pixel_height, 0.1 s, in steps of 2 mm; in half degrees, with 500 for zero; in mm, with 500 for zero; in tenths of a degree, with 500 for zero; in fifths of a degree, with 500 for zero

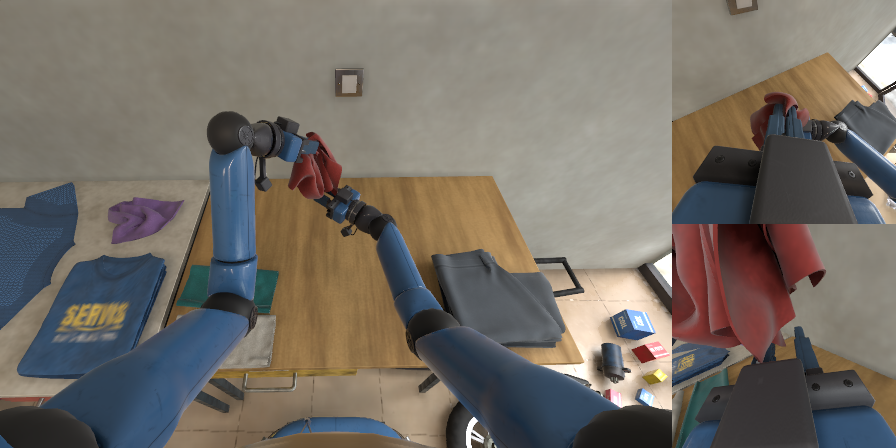R -60 604 607, -82 -12 55, 56 0 83, 30. L -59 432 570, 52 57 63, 77 0 -64, 6. Base. Head 0 52. Camera 1650, 0 78 62, 100 0 0

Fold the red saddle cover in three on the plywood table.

R314186523500500500495 L309145609500500500497 B500500500 E499500
